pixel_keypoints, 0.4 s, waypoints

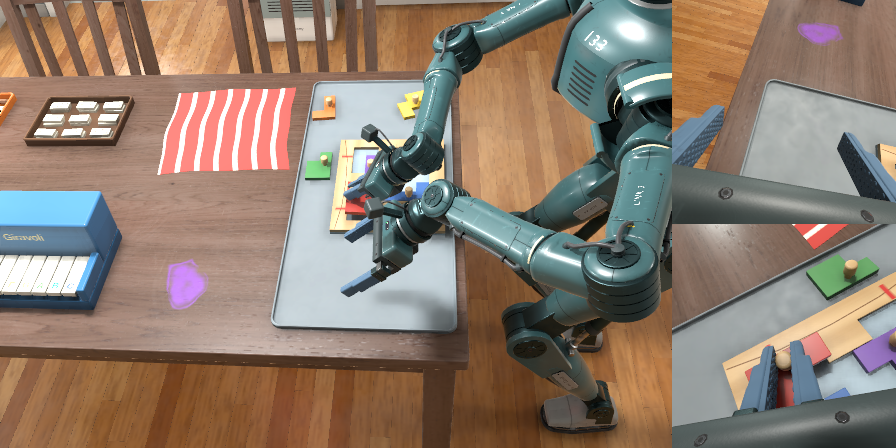R 34 -68 1434, -60 28 75, 39 -72 58, 14. L 26 64 1196, -69 46 55, 6 -73 68, 110. Base. Camera 1073, -8 -67 -74

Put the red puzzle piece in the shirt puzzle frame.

R554421503513456505518445500 L566507499517513500511600500 B500500500
